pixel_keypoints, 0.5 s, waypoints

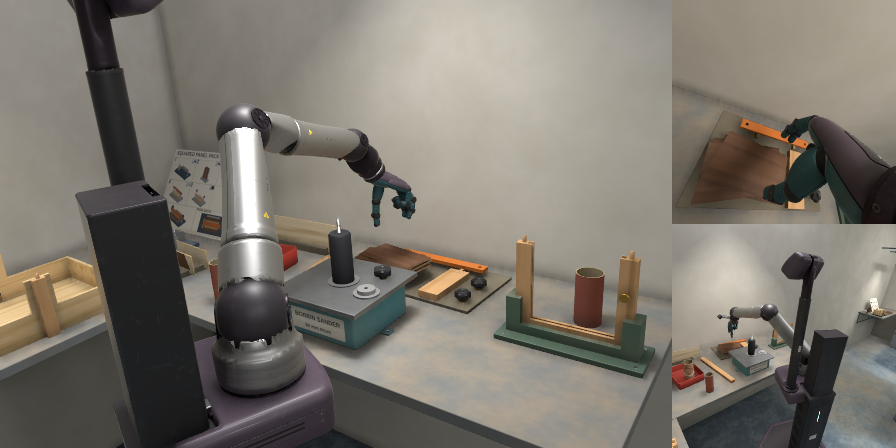R 143 -17 1451, 8 95 31, 85 -23 47, 78, tips 15 0 124, 23 93 125, 7 93 125, -10 40 66, -21 39 60. Base. Camera 1427, -9 -94 -32

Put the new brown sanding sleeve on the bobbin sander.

R635425414614504428657496404t500500500i500500500m500500500r500500500l501500500 B500500500
